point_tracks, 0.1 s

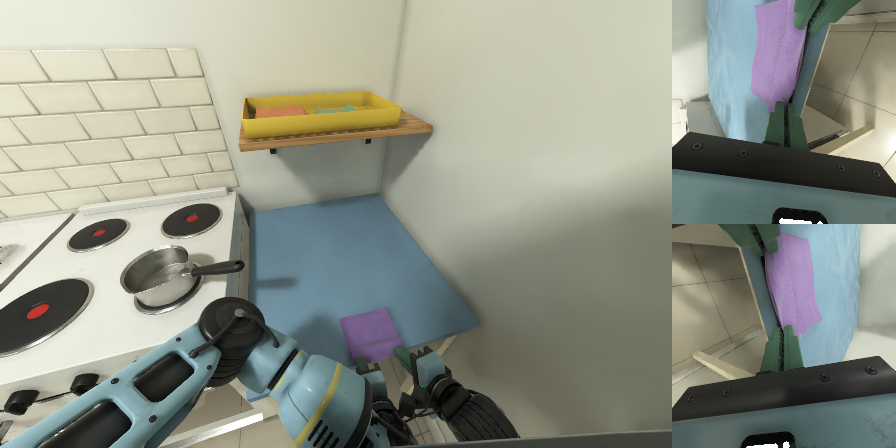R 156 315 545, -35 -4 94, -17 -98 -11, 3. L 61 330 525, -12 -8 99, 16 98 9, 3. Base. Head -3 40. Camera 1407, 0 -76 -64
0: (437.4, 388.6, 0.432)
1: (399.6, 356.7, 0.546)
2: (398.3, 348.0, 0.544)
10: (376.4, 410.3, 0.406)
11: (361.7, 368.6, 0.526)
12: (360.2, 359.4, 0.523)
base: (0.000, 0.000, 0.000)
head: (-0.048, 0.700)

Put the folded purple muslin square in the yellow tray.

0: (437.7, 382.4, 0.427)
1: (399.5, 351.4, 0.540)
2: (398.2, 342.7, 0.538)
10: (375.9, 403.4, 0.401)
11: (360.9, 362.3, 0.521)
12: (359.7, 354.3, 0.519)
